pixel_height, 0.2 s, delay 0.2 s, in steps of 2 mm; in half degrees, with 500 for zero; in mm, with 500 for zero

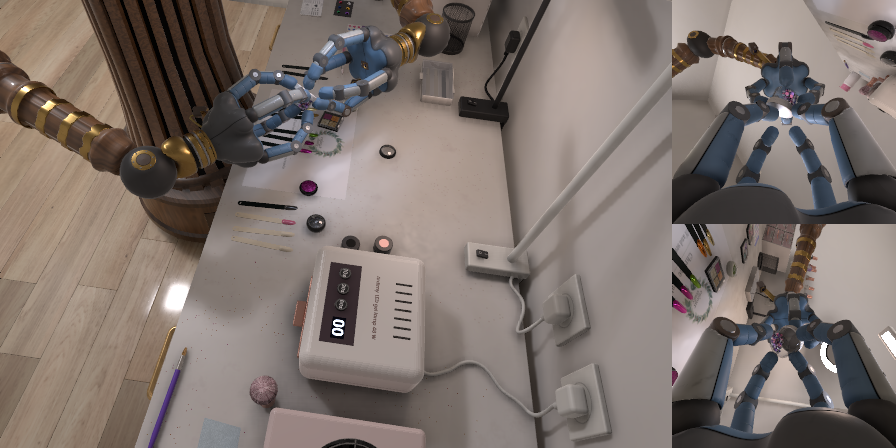R -34 533 602, 79 -1 61, 30 -86 -40, 43, tips 0 -35 179, 34 3 178, 0 27 176, -27 0 176. L 4 512 622, -79 0 -62, 17 96 -21, 34, tips 0 28 180, 23 -1 178, 0 -25 178, -25 0 179. Camera 1442, 6 84 54, 100 -7 0

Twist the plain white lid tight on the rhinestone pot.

R298103454500501500496t500500500i493503497m502497499r500500500 L311085467500501501488t500496499i501501501m500500500r500500500
